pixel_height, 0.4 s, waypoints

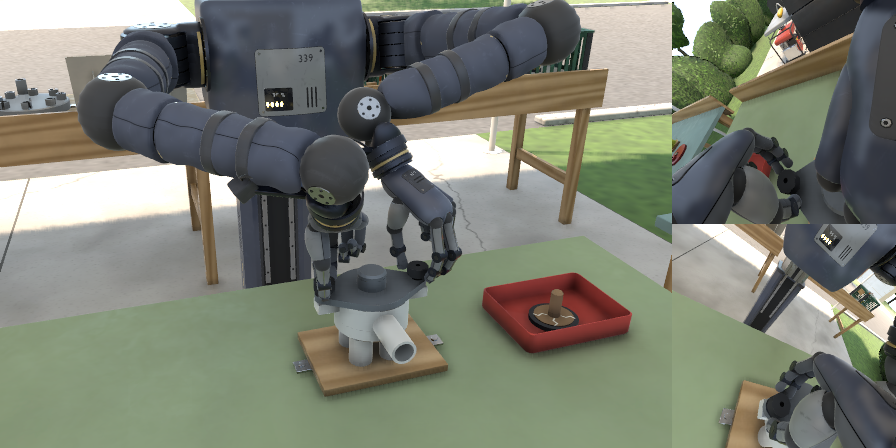R -14 423 736, 1 100 0, 1 0 100, 32, tips 15 23 125, 24 71 125, 6 70 125, -10 40 66, -21 39 59. L 114 423 777, 0 100 0, -80 0 59, 33, tips 15 -23 124, 24 -71 126, 6 -70 125, -10 -40 66, -21 -40 59. Base. Camera 558, 0 42 91, 100 0 0

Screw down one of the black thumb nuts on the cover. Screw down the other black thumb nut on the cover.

R323281134499498501495t500505500i500496500m500496500r500500500l499500500 L417265134501498500495t500496500i500505500m500504500r500500500l501500499 B500500500
